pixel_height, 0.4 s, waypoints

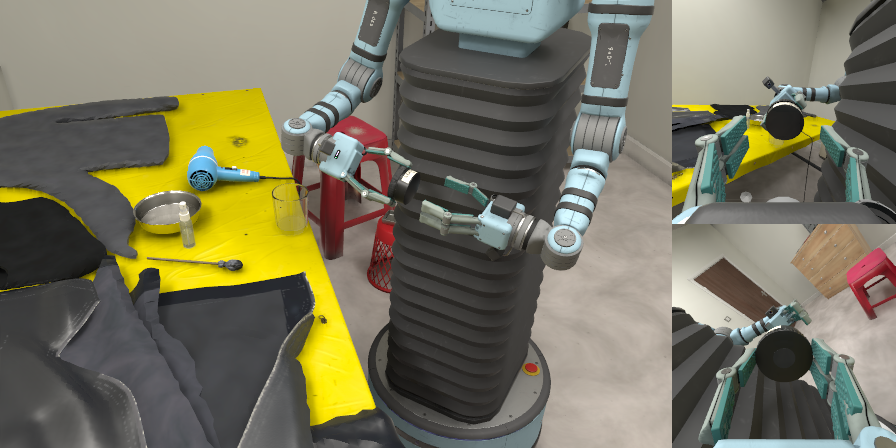R 106 573 1047, 83 17 -53, -44 77 -46, 66. L 185 578 993, -84 -14 53, 54 -14 83, 90. Camera 758, -1 54 84, 100 1 0

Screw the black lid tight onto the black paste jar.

R395179191497500497479 L439196179
